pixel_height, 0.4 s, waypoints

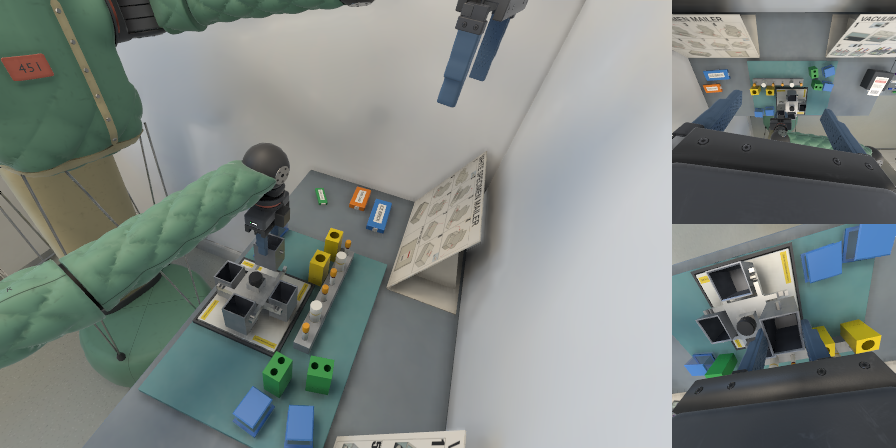R -94 572 531, 0 100 0, 36 0 93, 45. L 173 132 412, 0 100 0, -56 0 -83, 110. Base. Camera 740, 7 68 73, 99 -11 0

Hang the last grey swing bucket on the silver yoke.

R269246149500500500494 L465079609 B500500500
